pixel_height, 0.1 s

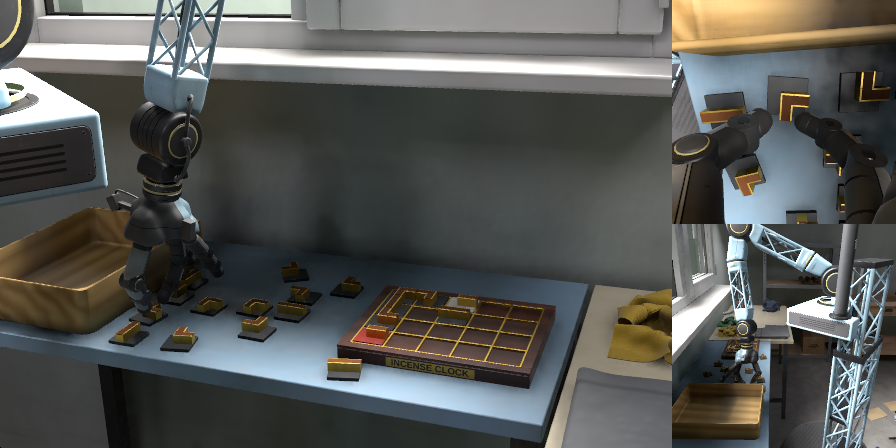R -313 577 1334, -17 98 6, 50 3 86, 21, tips 0 -24 176, 30 125 157, 0 21 178, -30 125 157. Camera 624, -1 33 94, 100 3 0

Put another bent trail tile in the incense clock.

R155301035500500500501t500500500m500500500
